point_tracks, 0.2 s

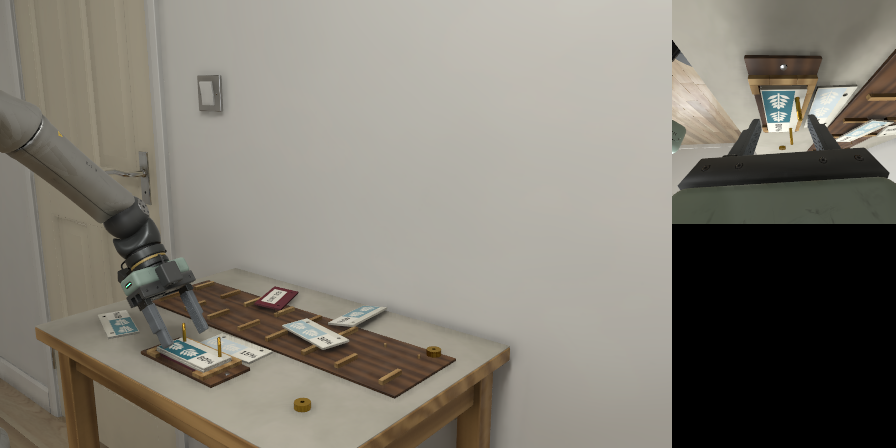R -255 181 1093, 48 87 -14, 58 -19 80, 67. Base. Camera 466, -1 -97 -22
0: (151.5, 268.5, 1.109)
1: (162.6, 339.9, 1.058)
2: (202.1, 323.2, 1.127)
base: (0.000, 0.000, 0.000)

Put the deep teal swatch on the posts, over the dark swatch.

0: (132.2, 262.7, 1.103)
1: (156.7, 332.0, 1.062)
2: (185.8, 311.9, 1.151)
